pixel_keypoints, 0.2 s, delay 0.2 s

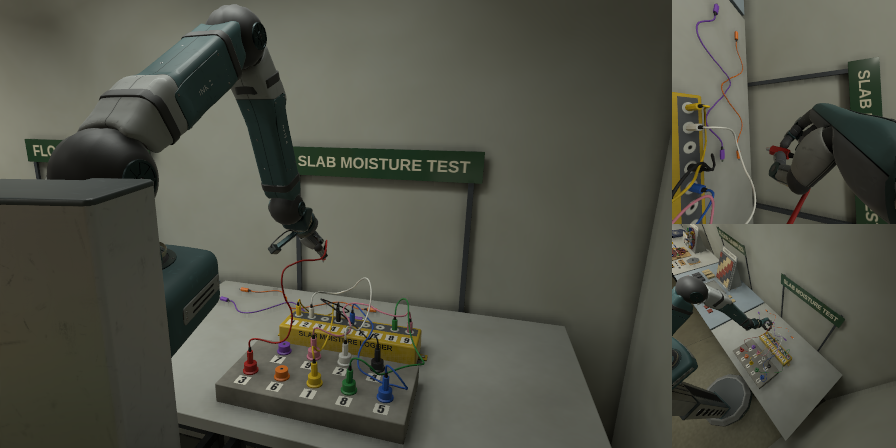R -28 79 1131, 57 70 43, -25 -35 90, 2, tips 18 33 108, 19 56 109, 6 44 63. Base. Camera 597, 0 -97 -25

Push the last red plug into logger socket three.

R460559525491601527489598521t503527480i506476480m500500500 B500500500
